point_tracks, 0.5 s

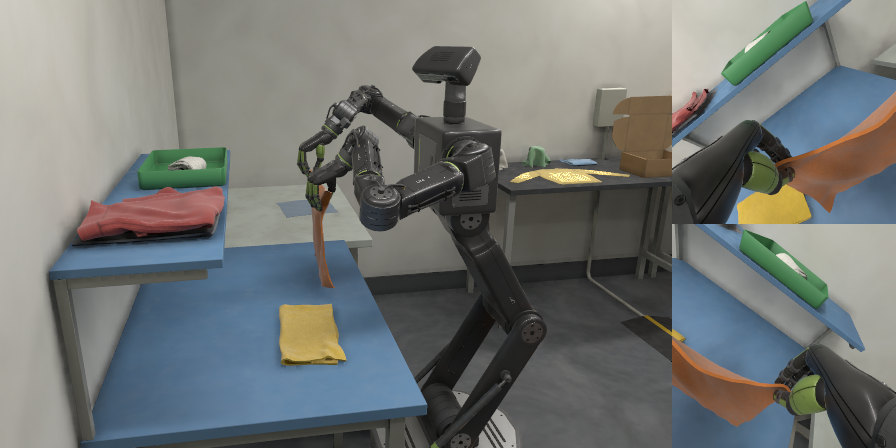R -80 -163 1886, -5 97 23, -98 0 -20, 1, tips 15 38 125, 21 55 126, 4 54 125, -12 49 122, -27 51 109. L -46 -55 1668, -8 93 37, 99 5 11, 1, tips 15 -36 124, 21 -52 126, 4 -53 125, -13 -47 122, -27 -49 109. Base. Camera 1574, -1 -95 -31
0: (311.5, 134.7, 1.859)
1: (313.3, 172.4, 1.888)
2: (306.7, 172.2, 1.884)
3: (0.015, 0.038, 0.125)
4: (0.021, 0.055, 0.126)
5: (0.004, 0.054, 0.125)
6: (-0.012, 0.049, 0.122)
7: (-0.027, 0.051, 0.109)
10: (322.0, 162.8, 1.624)
11: (322.5, 203.7, 1.669)
12: (315.1, 203.3, 1.667)
13: (0.015, -0.036, 0.124)
14: (0.021, -0.052, 0.126)
15: (0.004, -0.053, 0.125)
16: (-0.013, -0.047, 0.122)
17: (-0.027, -0.049, 0.109)
base: (0.000, 0.000, 0.000)

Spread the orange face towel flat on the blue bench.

0: (311.2, 134.8, 1.858)
1: (312.7, 172.5, 1.887)
2: (306.6, 172.4, 1.883)
3: (0.015, 0.040, 0.124)
4: (0.021, 0.054, 0.125)
10: (322.0, 162.8, 1.624)
11: (322.2, 203.6, 1.669)
12: (315.2, 203.3, 1.666)
13: (0.015, -0.039, 0.124)
14: (0.021, -0.050, 0.125)
